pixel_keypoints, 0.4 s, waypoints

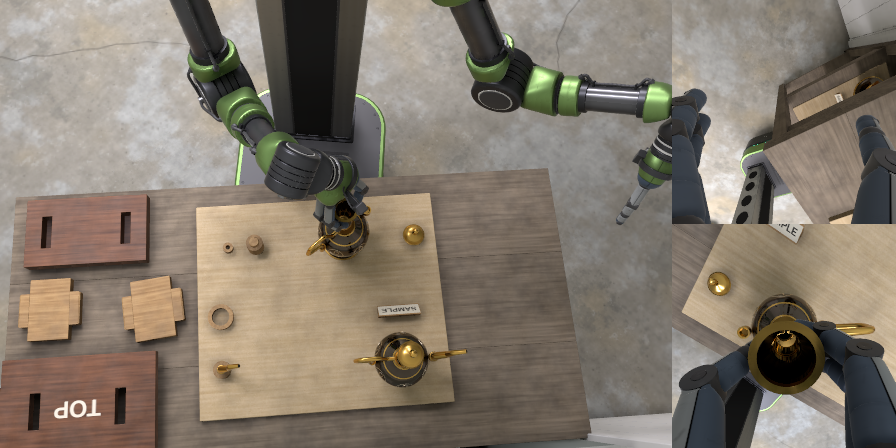R 19 -18 1223, 16 50 85, -75 62 -22, 18, tips 0 -18 145, 12 15 146, -12 19 146. L 615 -74 1309, 9 33 94, -49 84 -24, 126, tips 0 75 145, 12 -74 147, -12 -74 147. Base. Camera 1388, 3 -27 -96

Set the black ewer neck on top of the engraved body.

R499437508513482506504493509t500518493i500488495m500480492 L819409500 B500500500
